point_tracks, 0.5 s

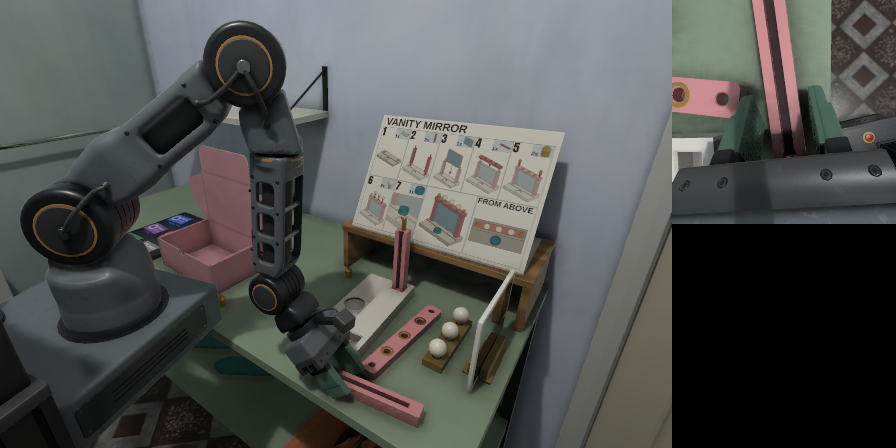R 16 255 633, 60 80 1, -49 38 -78, 43. Base. Camera 523, -1 -91 -42
0: (301.1, 318.8, 0.632)
1: (353.0, 364.1, 0.658)
2: (335.1, 390.4, 0.608)
base: (0.000, 0.000, 0.000)

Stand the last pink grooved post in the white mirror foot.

0: (300.6, 319.6, 0.632)
1: (347.4, 372.6, 0.642)
2: (341.0, 382.1, 0.624)
